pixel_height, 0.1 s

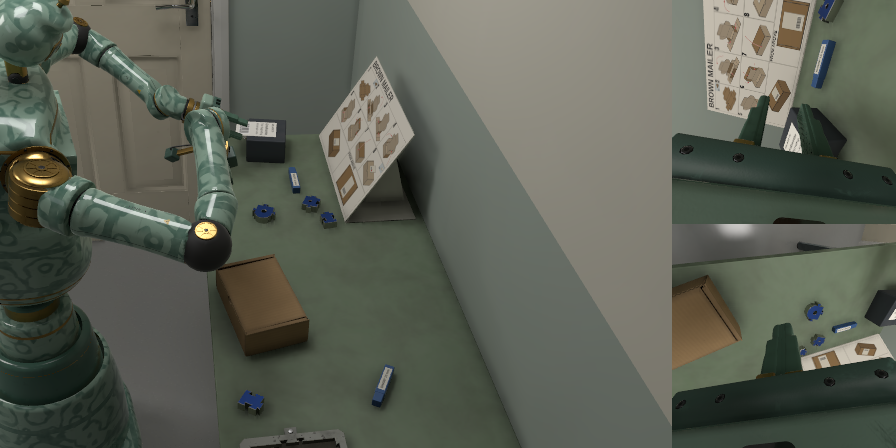R -177 1016 1395, 8 93 35, -35 -30 89, 0. L -170 1095 1767, 94 34 4, -34 94 -2, 34. Base. Camera 1245, 5 62 78, 100 -8 0

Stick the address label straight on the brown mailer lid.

R220186228500500500500 L240128149500500500500 B495545500
